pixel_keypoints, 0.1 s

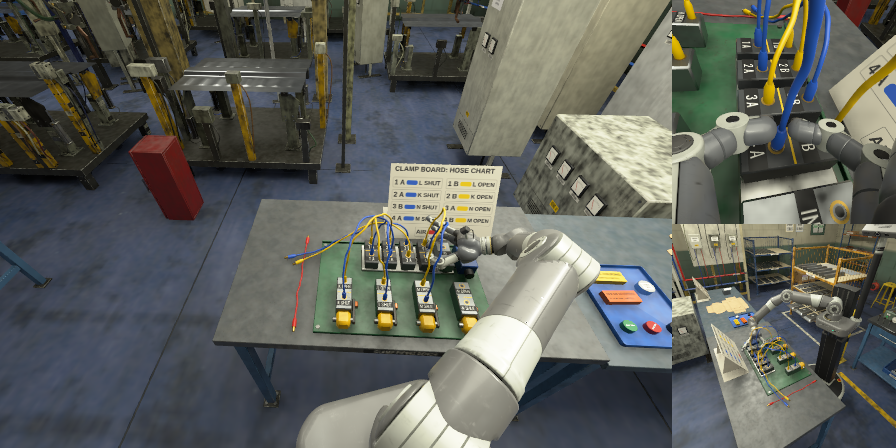R 323 89 1050, -87 9 48, 26 -74 62, 9, tips 0 -19 158, 30 119 162, 0 13 160, -30 125 156. Base. Head -13 45. Camera 905, 0 -70 -71

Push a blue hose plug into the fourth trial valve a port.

R625533500589538503590533497t500502500i500505495m500495500r500500500 B500500500
